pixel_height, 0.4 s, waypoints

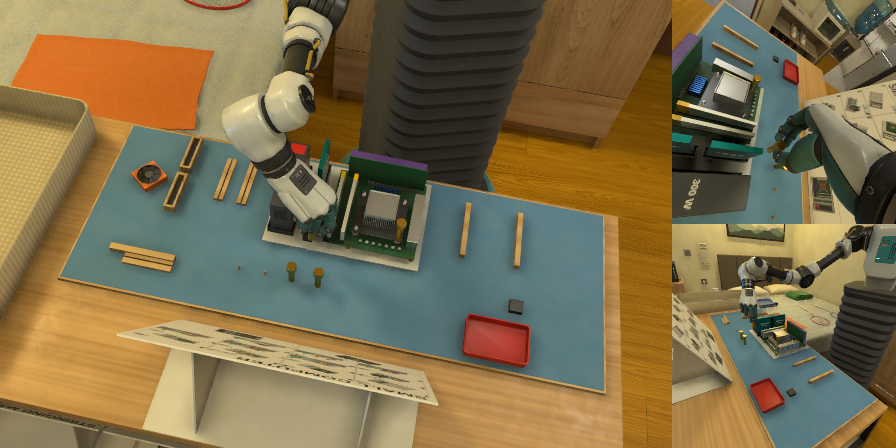R 7 988 663, -2 100 0, 86 1 -51, 11, tips 15 33 124, 24 60 125, 6 59 125, -10 43 58, -21 41 52. Base. Camera 1113, 4 83 55, 100 -5 0

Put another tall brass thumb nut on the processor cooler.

R329208135501465501489t499505499i500498499m501497499r500499501l500499501 B500500500
